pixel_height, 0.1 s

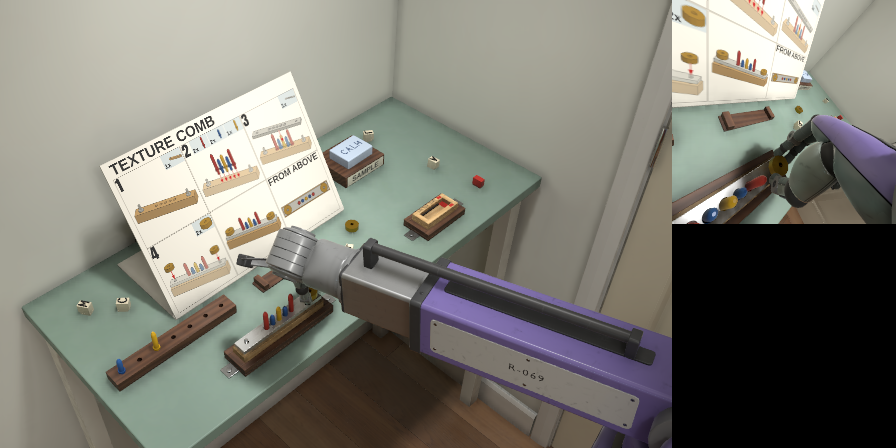R -44 971 883, 0 100 0, 27 0 96, 21, tips 14 29 122, 25 64 123, 7 65 123, -8 28 65, -17 31 56. Base. Camera 1030, 0 68 74, 100 0 0

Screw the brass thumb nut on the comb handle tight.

R309289059500500500485t504507498i498495499m499496499r500501498l500500500 B500500500
